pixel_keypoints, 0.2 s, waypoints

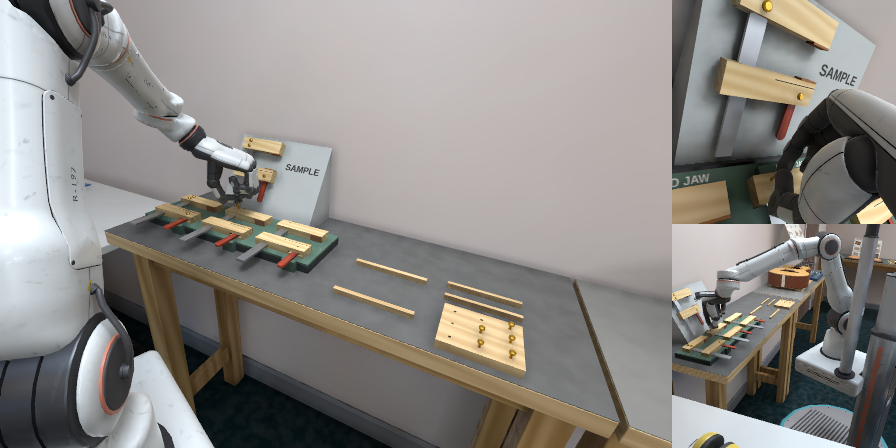R -262 -56 877, 2 89 45, 90 -21 38, 0, tips 24 56 154, 27 74 157, 9 62 103, -14 57 92, -30 56 83. Base. Camera 392, 6 -91 -42

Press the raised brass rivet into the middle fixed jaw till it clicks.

R396406503399472503407470503t500502499i500497499m500500496r500500496l501500497 B500500500
